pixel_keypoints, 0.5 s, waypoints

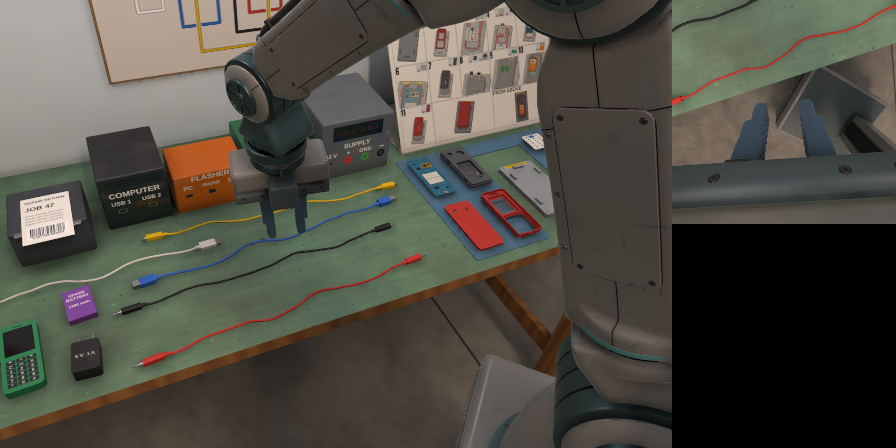R -66 0 731, 1 65 76, 98 -16 12, 27. Base. Camera 718, 5 -73 -68

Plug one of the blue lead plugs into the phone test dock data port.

R478358666472441661501453637 B500500500
